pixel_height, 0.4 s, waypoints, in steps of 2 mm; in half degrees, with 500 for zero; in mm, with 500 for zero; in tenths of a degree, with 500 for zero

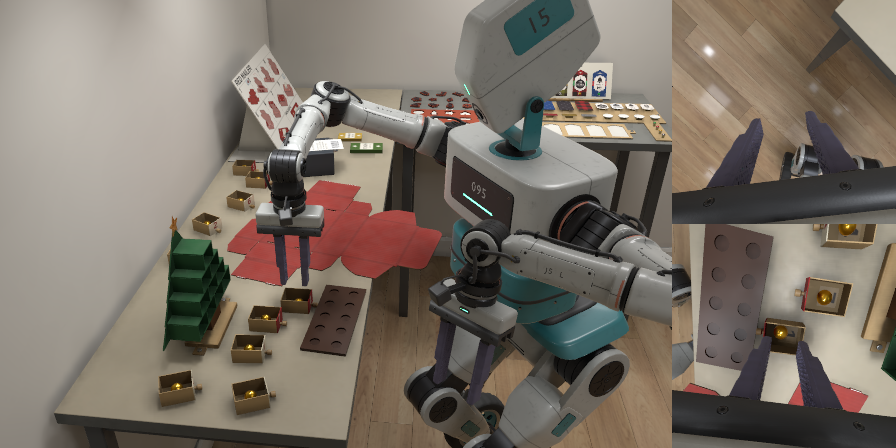R -109 773 1103, 0 100 0, -99 0 15, 34. L 177 766 777, -12 98 -12, -70 0 71, 57. Base. Camera 1649, -1 50 86, 100 3 0

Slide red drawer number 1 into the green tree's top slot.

R296288425500499500500 L456384441 B500500500
